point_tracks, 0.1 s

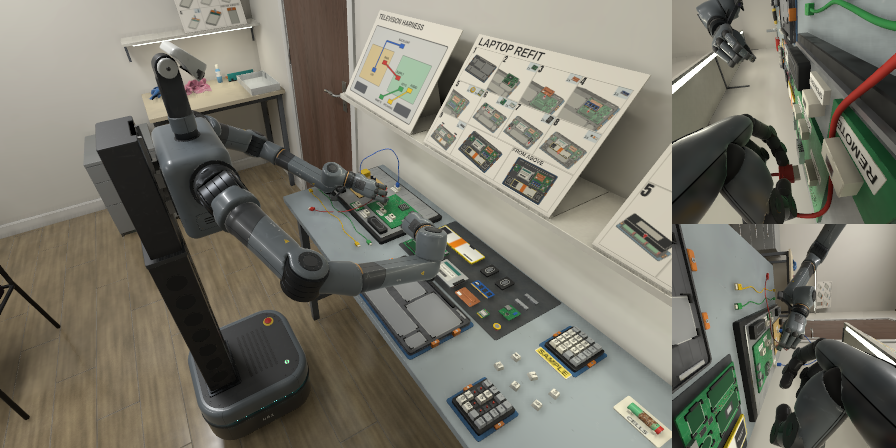R 266 22 1176, 53 11 84, -65 -58 49, 8, tips 17 29 108, 25 64 109, 6 44 75, -13 41 66. L 187 -106 1433, 82 15 55, -49 -33 81, 5, tips 16 -31 108, 25 -60 109, 6 -45 63, -14 -42 56. Base. Camera 877, -6 -78 -62
0: (406.4, 226.1, 1.075)
1: (424.3, 232.7, 1.169)
2: (417.4, 227.4, 1.183)
3: (0.017, 0.029, 0.108)
4: (0.025, 0.064, 0.109)
5: (0.006, 0.044, 0.075)
6: (-0.013, 0.041, 0.066)
10: (359.6, 188.6, 1.367)
11: (382.6, 193.9, 1.444)
12: (386.5, 195.7, 1.423)
13: (0.016, -0.031, 0.108)
14: (0.025, -0.060, 0.109)
15: (0.006, -0.045, 0.063)
16: (-0.014, -0.042, 0.056)
base: (0.000, 0.000, 0.000)

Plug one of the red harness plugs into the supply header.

0: (406.4, 226.2, 1.075)
1: (424.3, 232.8, 1.169)
2: (417.4, 227.5, 1.183)
3: (0.016, 0.029, 0.108)
4: (0.026, 0.064, 0.109)
10: (359.7, 190.3, 1.372)
11: (382.9, 195.7, 1.447)
12: (386.0, 197.2, 1.431)
13: (0.021, -0.052, 0.096)
14: (0.024, -0.040, 0.095)
16: (-0.013, -0.042, 0.057)
